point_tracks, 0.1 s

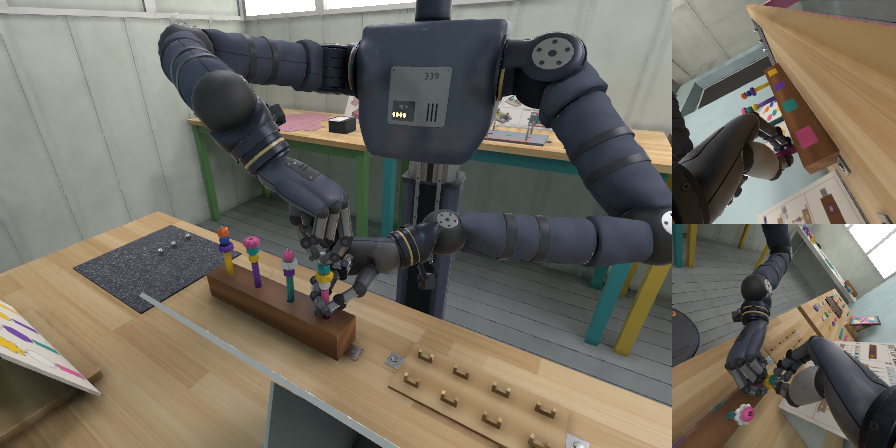R -19 38 488, 3 92 40, 97 7 -24, 3, tips 15 37 124, 24 55 126, 5 55 125, -10 43 56, -22 42 51. L -16 118 520, -53 61 -59, 83 24 -50, 0, tips 15 -40 123, 24 -54 126, 8 -50 124, -10 -43 56, -22 -42 51. Base. Camera 407, -3 -89 -46
0: (316.2, 164.8, 0.440)
1: (312.6, 250.5, 0.491)
2: (329.1, 252.0, 0.485)
3: (0.015, 0.037, 0.124)
4: (0.024, 0.055, 0.126)
5: (0.005, 0.055, 0.125)
6: (-0.010, 0.043, 0.056)
7: (-0.022, 0.042, 0.051)
10: (363.8, 250.5, 0.591)
11: (329.6, 307.1, 0.515)
12: (318.3, 302.2, 0.525)
13: (0.015, -0.040, 0.123)
14: (0.024, -0.054, 0.126)
15: (0.008, -0.050, 0.124)
16: (-0.010, -0.043, 0.056)
17: (-0.022, -0.042, 0.051)
base: (0.000, 0.000, 0.000)

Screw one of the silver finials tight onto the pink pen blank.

0: (316.2, 162.6, 0.442)
1: (315.2, 247.6, 0.494)
2: (326.9, 251.2, 0.484)
3: (0.017, 0.047, 0.120)
4: (0.022, 0.048, 0.123)
5: (0.006, 0.051, 0.124)
7: (-0.021, 0.041, 0.051)
10: (365.7, 248.3, 0.597)
11: (331.9, 303.9, 0.521)
12: (320.8, 299.2, 0.531)
13: (0.019, -0.072, 0.106)
14: (0.017, -0.027, 0.111)
15: (0.005, -0.041, 0.119)
17: (-0.021, -0.042, 0.051)
